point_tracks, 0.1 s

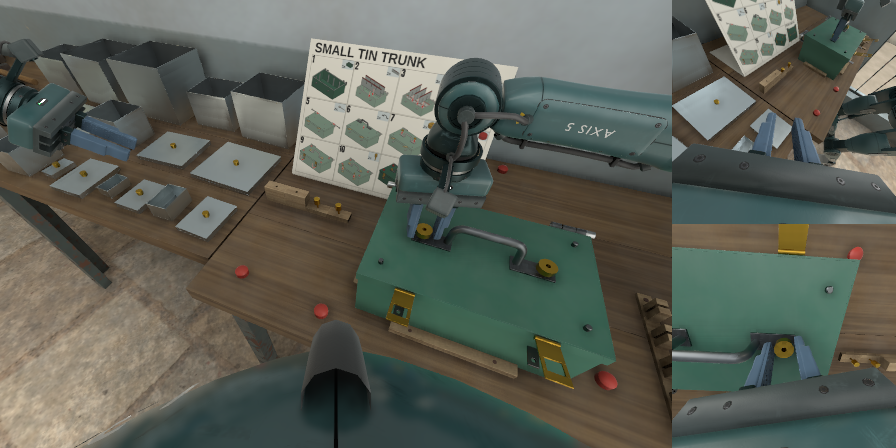R 138 8 469, 0 67 74, -99 -7 7, 29. L -351 -128 501, 82 32 48, 9 74 -66, 24. Base. Head 0 48. Camera 1285, 0 -67 -74
0: (444.3, 165.5, 0.380)
1: (439.7, 229.2, 0.467)
2: (407.5, 226.8, 0.471)
10: (29.3, 109.6, 0.444)
11: (118.3, 153.6, 0.486)
12: (128.0, 138.6, 0.515)
base: (0.000, 0.000, 0.000)
head: (0.000, 0.839)

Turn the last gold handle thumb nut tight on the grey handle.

0: (444.4, 165.6, 0.379)
1: (437.0, 223.7, 0.475)
2: (409.8, 232.6, 0.463)
10: (29.3, 109.8, 0.444)
11: (118.2, 153.7, 0.486)
12: (128.0, 138.7, 0.515)
head: (0.001, 0.839)
